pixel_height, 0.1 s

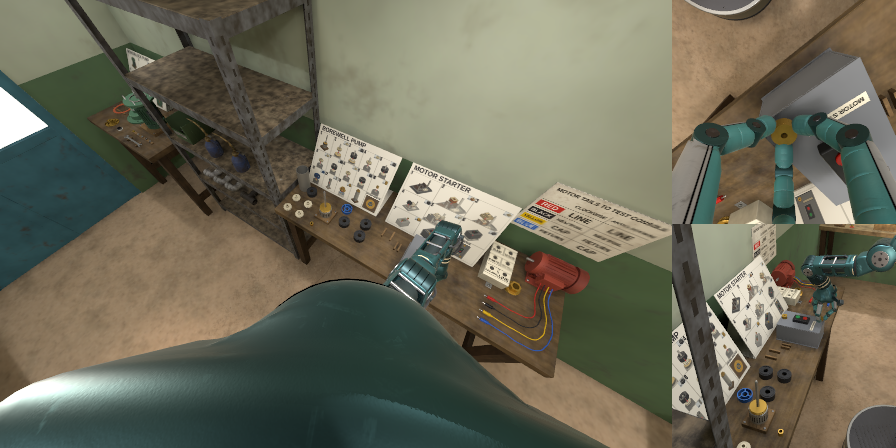R 326 826 268, 1 100 4, 18 -4 98, 20, tips 0 -18 152, 15 9 152, -16 9 152. Base. Camera 926, 0 86 52, 100 0 0

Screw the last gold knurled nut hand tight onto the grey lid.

R422275102501558500485t500510495i486492492m513493493 B500500500
